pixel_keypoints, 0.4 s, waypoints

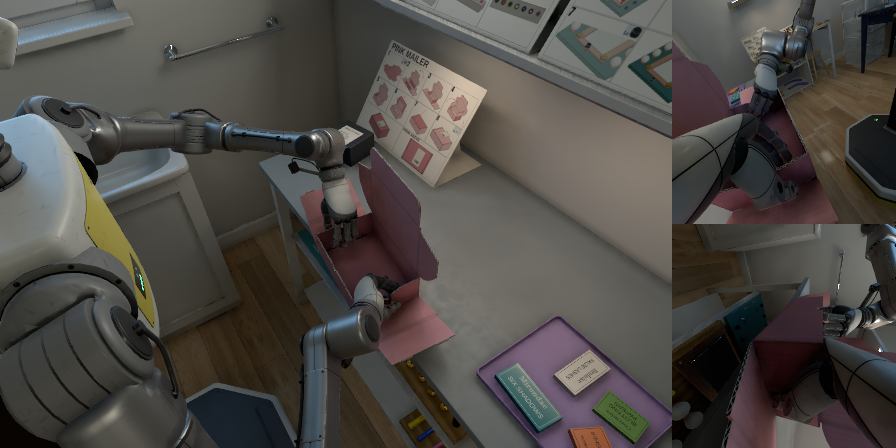R 131 172 961, 75 17 64, -42 -63 65, 0, tips 17 40 134, 25 53 135, 4 53 135, -11 53 132. L -8 34 1077, -10 75 65, -47 -61 64, 29, tips 15 -27 134, 25 -71 135, 6 -72 135, -12 -72 131. Base. Camera 1637, -7 -70 -71

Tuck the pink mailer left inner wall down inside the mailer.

R519611505559620504555610504t501535482i495482491m501492495r500491495 L502428465494478470503499463t499503500i500493500m501495500r500494500 B500500500
